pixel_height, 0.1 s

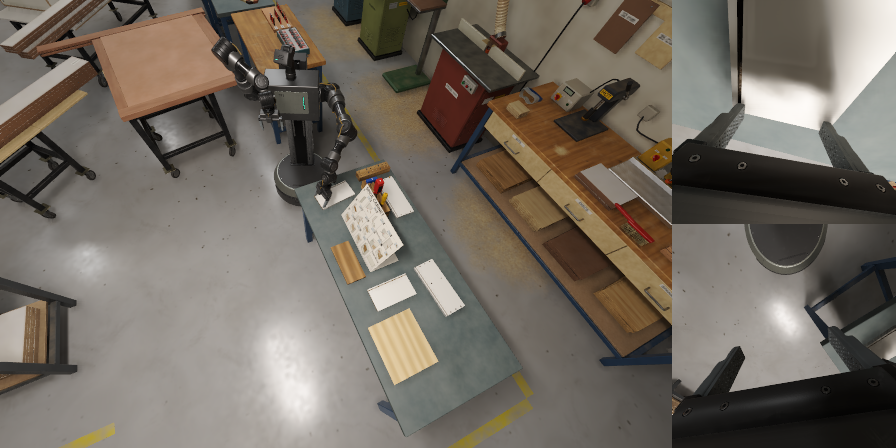R -346 1251 1343, 0 100 0, 100 0 0, 110. L -48 1545 1013, -26 95 -17, 55 0 -84, 98. Base. Camera 1575, 3 88 48, 100 -4 0

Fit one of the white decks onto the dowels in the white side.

R272127325500500500500 L322198019501486499501 B500500500
